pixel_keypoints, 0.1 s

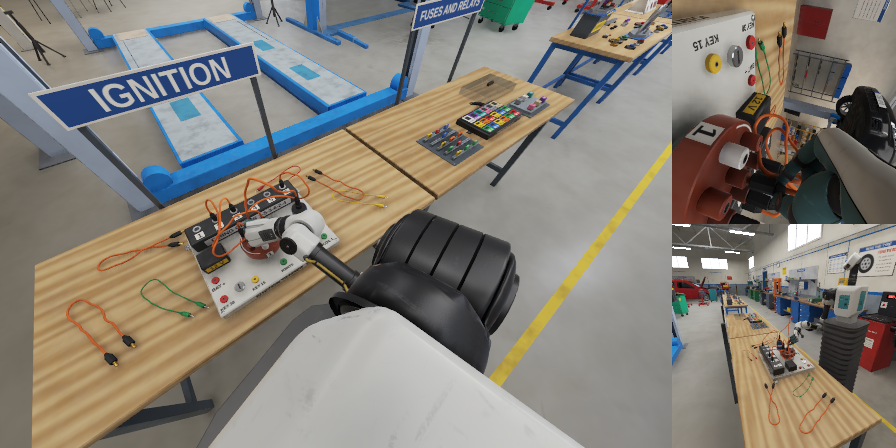R -255 12 699, -53 -29 80, -80 48 -36, 0, tips 12 39 123, 16 57 126, 6 45 63, -10 42 56, -22 42 51. Base. Head -52 55. Camera 737, 0 -57 -82

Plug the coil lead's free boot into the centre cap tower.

R432529524424508524418513524t507530485i507467482m500500500r499501499l501499501 B500500500
